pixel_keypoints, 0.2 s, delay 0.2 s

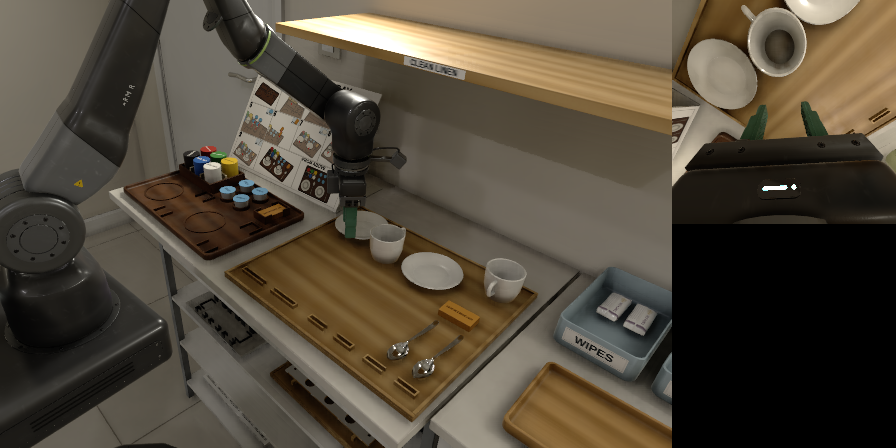R 27 -1 975, -2 84 54, 5 55 -84, 48. Base. Camera 1459, 4 -85 -52

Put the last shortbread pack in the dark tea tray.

R558441435555511440549540437 B500500500
